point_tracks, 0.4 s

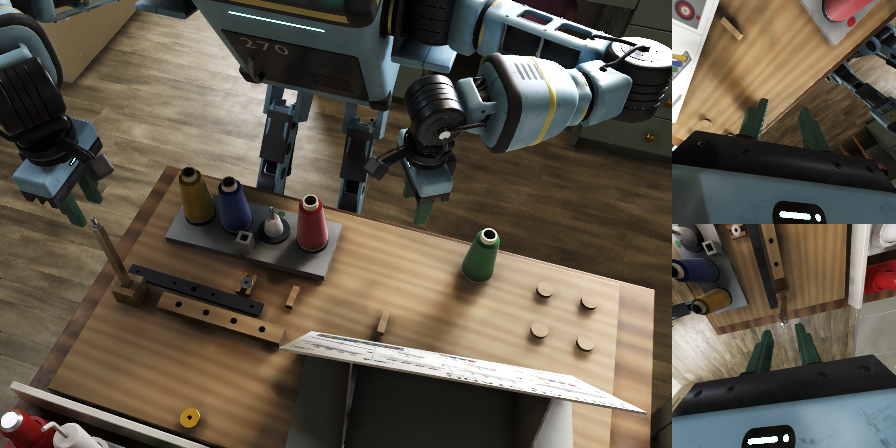R -351 -24 878, 1 58 81, -31 78 -55, 32. L 127 -32 1002, -2 57 82, -24 -80 55, 44. Base. Camera 966, 0 -58 -81
0: (51.8, 147.4, 0.780)
1: (93.7, 191.8, 0.892)
2: (74.1, 219.9, 0.863)
10: (424.8, 153.3, 0.904)
11: (408.5, 187.7, 1.020)
12: (420.8, 219.0, 0.985)
base: (0.000, 0.000, 0.000)

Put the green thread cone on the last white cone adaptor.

0: (51.8, 147.4, 0.780)
1: (93.6, 191.8, 0.892)
2: (74.0, 219.9, 0.863)
10: (488.1, 165.5, 0.898)
11: (464.6, 199.3, 1.013)
12: (479.1, 231.0, 0.978)
